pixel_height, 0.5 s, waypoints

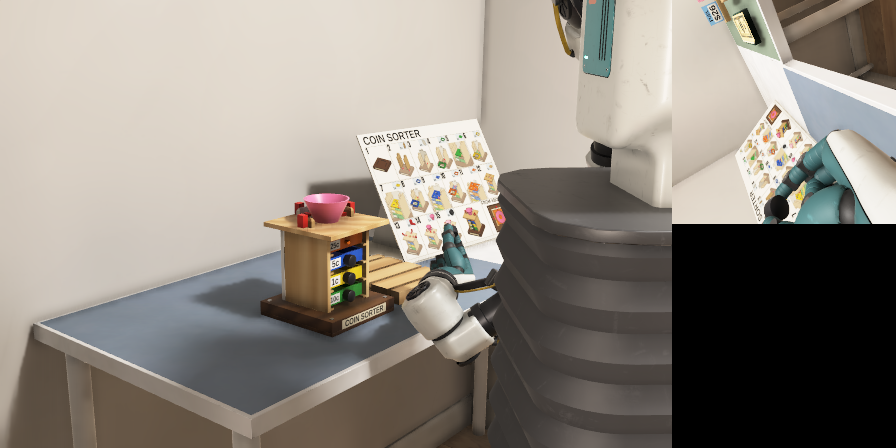R 200 370 1387, -3 -63 78, 49 67 56, 7, tips 15 32 125, 15 64 125, 7 44 67, -10 41 59, -21 40 54. Base. Camera 516, 0 24 97, 100 1 0

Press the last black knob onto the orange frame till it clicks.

R414238152490485434493t500507498i501493498m500500500r500500500l501500501 B500500500
